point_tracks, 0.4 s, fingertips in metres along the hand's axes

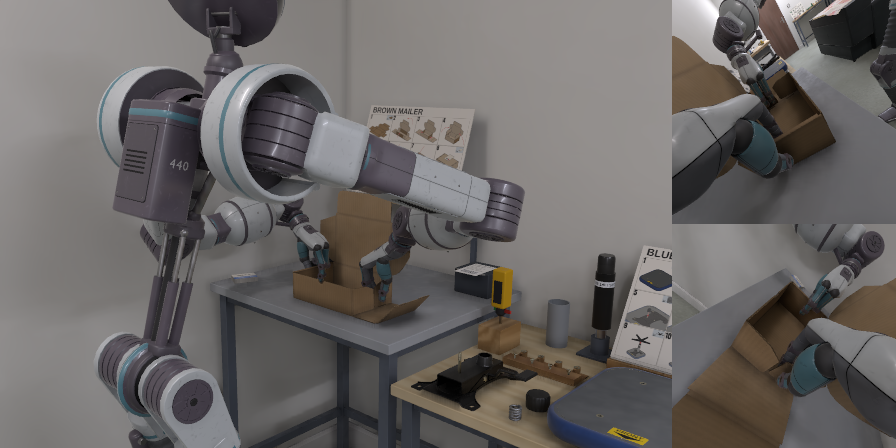R 120 200 1958, 10 95 30, -74 -13 65, 0, tips 19 50 153, 29 67 154, 6 67 154. L -58 161 2111, 12 99 10, -70 2 72, 5, tips 21 -41 153, 24 -75 153, 9 -57 76. Base. Camera 637, 0 -98 -21
0: (374.6, 254.4, 1.922)
1: (380.8, 295.1, 1.951)
2: (375.2, 293.7, 1.965)
3 thumb: (0.019, 0.050, 0.153)
4 index: (0.029, 0.067, 0.154)
5 middle: (0.006, 0.067, 0.154)
10: (310.8, 237.1, 2.100)
11: (313.0, 276.1, 2.120)
12: (318.6, 276.4, 2.102)
13 thumb: (0.021, -0.041, 0.153)
14 index: (0.024, -0.075, 0.153)
15 middle: (0.009, -0.057, 0.076)
base: (0.000, 0.000, 0.000)

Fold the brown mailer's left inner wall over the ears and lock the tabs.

0: (374.5, 254.2, 1.924)
1: (380.7, 295.0, 1.953)
2: (375.0, 293.6, 1.967)
3 thumb: (0.029, 0.079, 0.141)
4 index: (0.029, 0.049, 0.145)
5 middle: (0.006, 0.061, 0.152)
10: (310.4, 242.1, 2.102)
11: (311.0, 281.1, 2.127)
12: (320.3, 281.4, 2.097)
13 thumb: (0.022, -0.029, 0.153)
14 index: (0.022, -0.087, 0.155)
15 middle: (0.008, -0.055, 0.097)
base: (0.000, 0.000, 0.001)
